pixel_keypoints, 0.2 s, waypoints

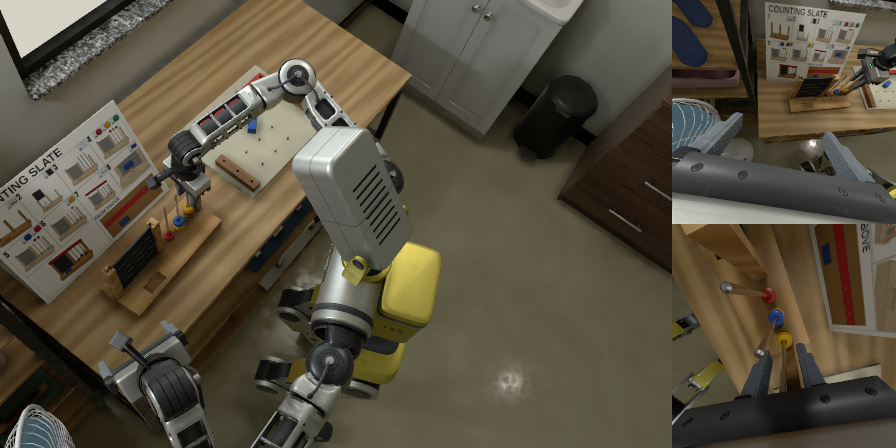R -370 -69 1424, -21 46 86, -76 -63 15, 34. L -351 217 1007, -54 -14 83, 76 -51 41, 110. Base. Camera 2232, 18 -44 -88

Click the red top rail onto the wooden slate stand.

R351417496360468496343444496 B500500500
